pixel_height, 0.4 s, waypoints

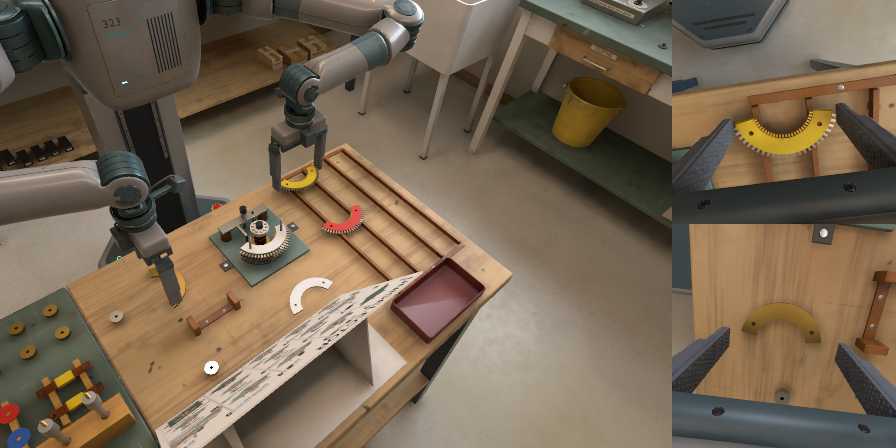R -287 767 503, 0 100 0, 65 0 -76, 128. L -29 794 844, 0 100 0, 75 0 66, 123. Base. Camera 821, 7 76 65, 100 -9 0

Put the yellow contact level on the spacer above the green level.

R157274054500500500500 L292169078499500500494 B500500500
